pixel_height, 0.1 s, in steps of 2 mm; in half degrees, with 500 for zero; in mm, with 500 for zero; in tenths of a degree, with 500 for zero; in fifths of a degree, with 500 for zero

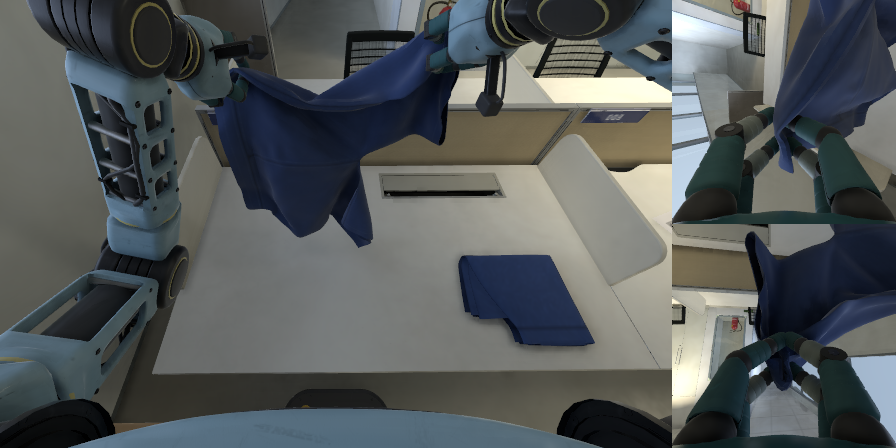R 157 184 427, -11 59 80, -99 0 -13, 0, tips 19 -2 131, 19 6 132, -19 8 130, -19 -9 130. L -158 219 424, 6 61 79, 9 78 -61, 0, tips 18 -1 129, 19 -14 134, -19 -8 133, -19 7 132. Base. Head 0 55. Camera 1574, 0 82 57, 100 0 0

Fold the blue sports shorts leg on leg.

R452055691494505499501t500529479i500458463m500464471r500537472 L223057690497510512500t500474481i500549461m500543463r500458464 E500500
